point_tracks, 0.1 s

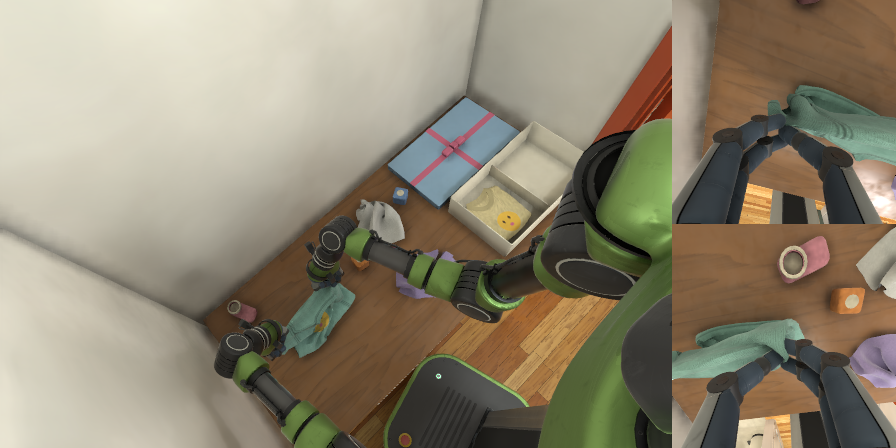R -17 163 1165, 15 43 89, 79 -59 15, 0, tips 0 -8 144, 12 2 146, -12 2 147. L -154 334 1127, 15 44 89, 55 -78 29, 0, tips 0 3 144, 12 -7 146, -12 -1 145. Base. Camera 1257, -15 -43 -89
0: (321.6, 266.1, 1.059)
1: (326.4, 282.6, 1.164)
2: (332.0, 278.3, 1.167)
3: (0.000, -0.008, 0.144)
4: (0.012, 0.002, 0.146)
5: (-0.012, 0.002, 0.147)
10: (265.7, 335.9, 1.021)
11: (281.0, 341.1, 1.130)
12: (276.7, 347.4, 1.124)
13: (0.000, 0.003, 0.144)
14: (0.012, -0.007, 0.146)
15: (-0.012, -0.001, 0.145)
base: (0.000, 0.000, 0.000)

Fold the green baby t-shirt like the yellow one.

0: (318.8, 266.9, 1.105)
1: (323.5, 282.5, 1.210)
2: (328.8, 278.4, 1.214)
3: (0.000, 0.013, 0.133)
4: (0.012, -0.013, 0.137)
5: (-0.012, -0.016, 0.136)
10: (264.6, 333.4, 1.052)
11: (279.4, 338.7, 1.162)
12: (275.2, 344.8, 1.156)
13: (0.000, -0.018, 0.131)
14: (0.012, 0.011, 0.137)
15: (-0.012, 0.013, 0.137)
